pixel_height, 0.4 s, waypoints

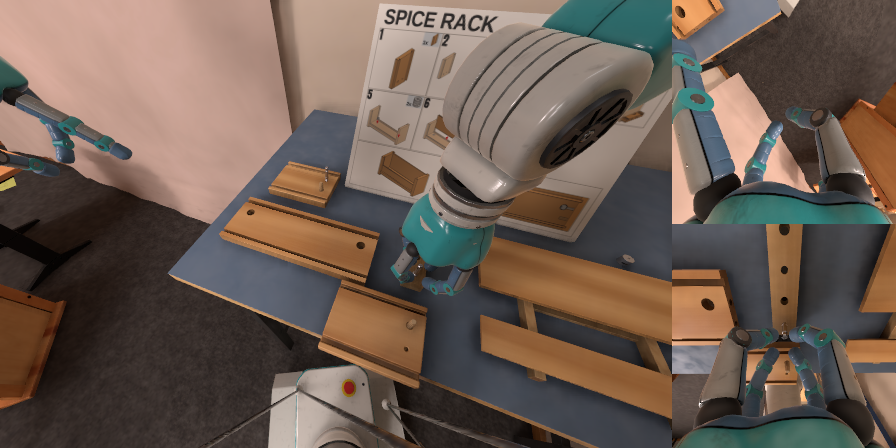R 114 276 137, 0 100 -1, 42 -1 -91, 21, tips 0 -17 123, 17 0 123, 0 17 123, -17 0 123. L -355 173 237, 0 100 0, -1 0 -100, 10, tips 0 12 124, 96 0 109, 0 -11 123, -93 0 111. Base. Head -5 52. Camera 330, 0 79 62, 100 0 0

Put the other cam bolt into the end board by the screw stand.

R417272044500500500501t500500500i500500500m500500500r499500500 L053159157500500500501t500500500i500500500m500500500r497500497 E499500
